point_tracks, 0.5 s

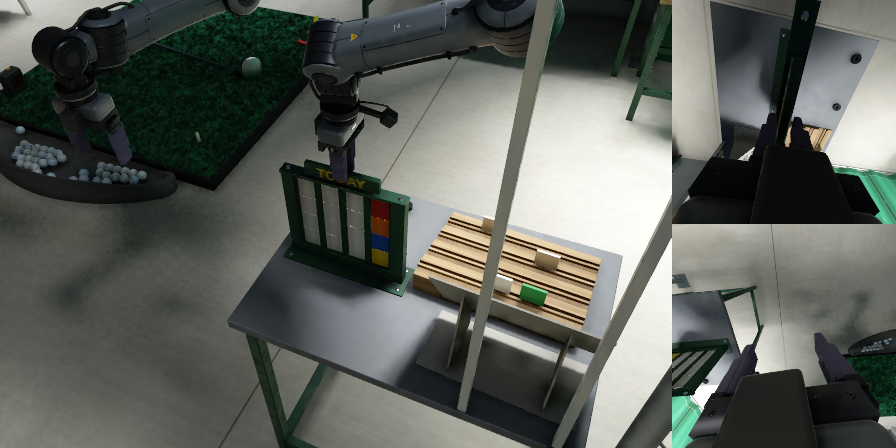R -440 -138 1121, 5 69 72, -94 -21 27, 83. L 14 -104 1127, 5 69 72, 43 -66 61, 23. Base. Camera 1022, -6 -69 -72
0: (79.7, 96.9, 1.034)
1: (125.7, 155.3, 1.107)
2: (80.5, 145.6, 1.135)
10: (339.6, 116.5, 1.041)
11: (347.1, 161.6, 1.140)
12: (337.7, 175.2, 1.114)
base: (0.000, 0.000, 0.000)

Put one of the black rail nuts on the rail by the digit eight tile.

0: (150.9, 110.7, 1.112)
1: (183.1, 159.6, 1.196)
2: (151.5, 159.8, 1.201)
10: (365.9, 96.4, 1.084)
11: (369.1, 137.4, 1.193)
12: (364.5, 158.3, 1.149)
